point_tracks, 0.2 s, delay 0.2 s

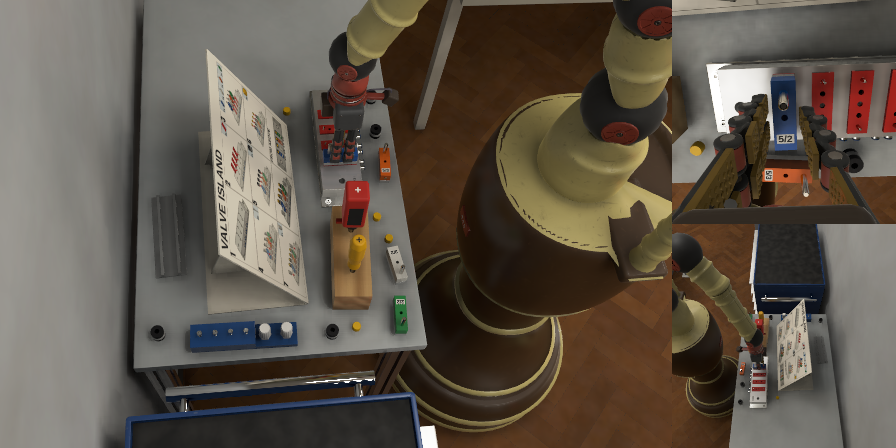R 9 -156 1424, -7 46 89, -11 -89 45, 27. Base. Camera 1280, 7 -46 -89
0: (344.4, 110.8, 1.318)
1: (340.8, 156.1, 1.414)
2: (338.3, 136.6, 1.435)
base: (0.000, 0.000, 0.000)

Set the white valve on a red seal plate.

0: (364.3, 87.2, 1.231)
1: (361.6, 138.9, 1.325)
2: (352.9, 115.1, 1.349)
